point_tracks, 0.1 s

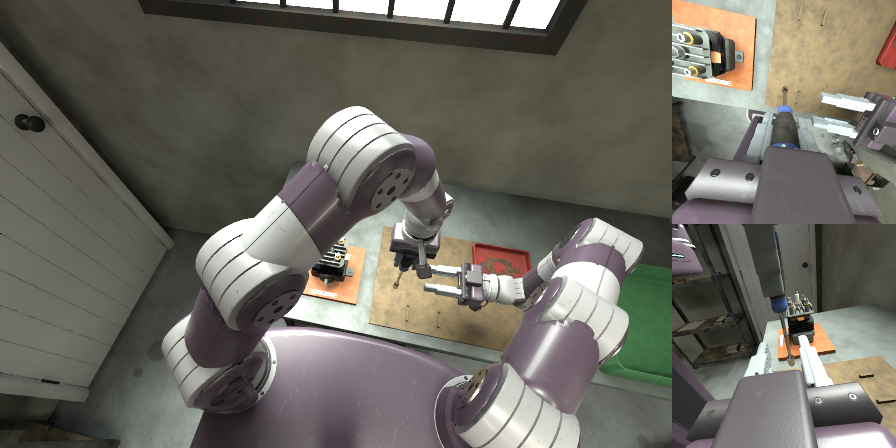R 237 138 792, -98 -13 18, 21 -82 53, 40. L 165 88 739, 0 55 83, 98 17 -12, 31. Base. Camera 1718, 0 -55 -84
0: (478.8, 285.2, 0.771)
1: (428.1, 288.5, 0.776)
2: (429.2, 266.8, 0.808)
10: (415.9, 233.7, 0.639)
11: (415.9, 262.2, 0.737)
12: (394.2, 258.2, 0.742)
base: (0.000, 0.000, 0.000)

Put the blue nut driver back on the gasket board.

0: (478.7, 285.3, 0.770)
1: (427.9, 288.6, 0.776)
2: (429.0, 266.9, 0.808)
10: (413.7, 236.9, 0.648)
11: (407.8, 263.5, 0.747)
12: (399.4, 262.0, 0.749)
